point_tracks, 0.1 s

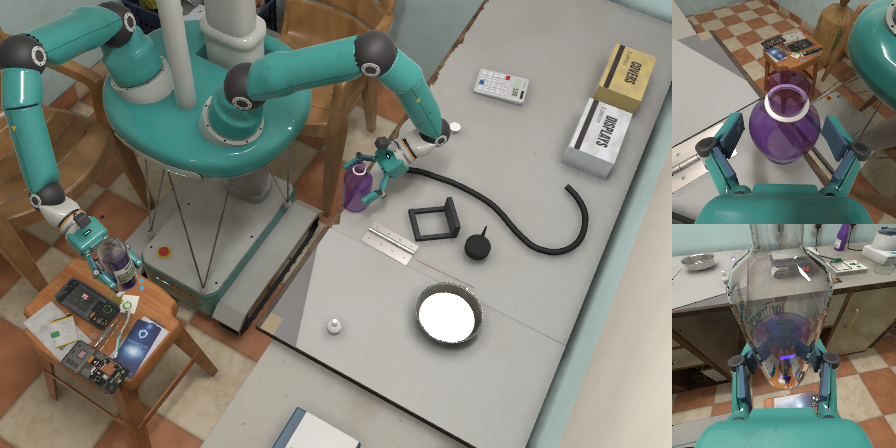R -453 105 1460, 71 71 -2, -63 62 -46, 58. L 44 -93 1669, -82 54 20, -39 -78 49, 96. Camera 1403, 5 -55 -83
0: (83.0, 232.3, 1.462)
1: (136.4, 260.3, 1.477)
2: (108.2, 284.2, 1.442)
10: (394.5, 157.2, 1.645)
11: (343.9, 167.1, 1.698)
12: (362.9, 202.8, 1.640)

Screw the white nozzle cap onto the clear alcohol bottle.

0: (82.9, 232.2, 1.461)
1: (134.6, 261.7, 1.475)
2: (109.9, 282.5, 1.444)
10: (395.0, 156.3, 1.643)
11: (344.4, 166.2, 1.696)
12: (363.5, 201.9, 1.638)
